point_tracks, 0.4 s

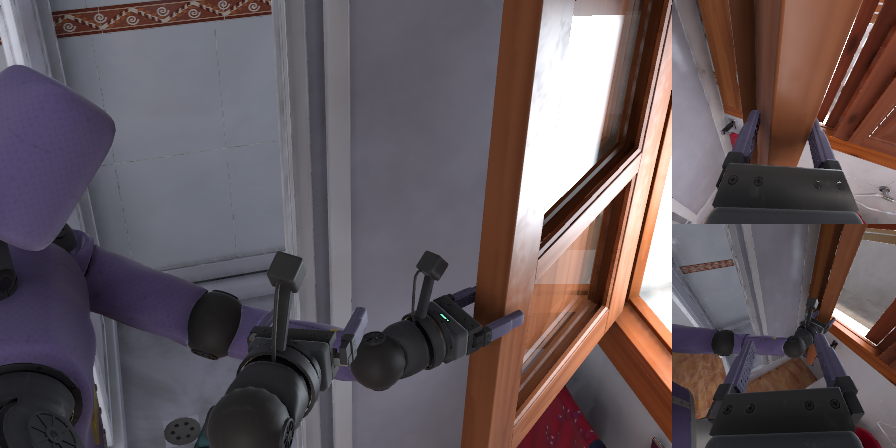R -16 89 838, 28 -38 88, 96 3 -29, 68. L 197 101 1092, 84 -32 44, 54 48 -70, 53. Camera 1932, -1 -82 -57
0: (274.2, 386.9, 0.733)
1: (273.9, 314.5, 0.851)
2: (362.5, 320.3, 0.825)
10: (417.0, 341.3, 1.040)
11: (515.5, 321.2, 1.067)
12: (476.2, 289.2, 1.117)

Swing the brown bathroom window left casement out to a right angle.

0: (271.2, 386.1, 0.733)
1: (271.5, 313.9, 0.851)
2: (360.1, 319.6, 0.825)
10: (353.9, 301.5, 1.101)
11: (451.9, 291.8, 1.113)
12: (428.9, 263.7, 1.162)
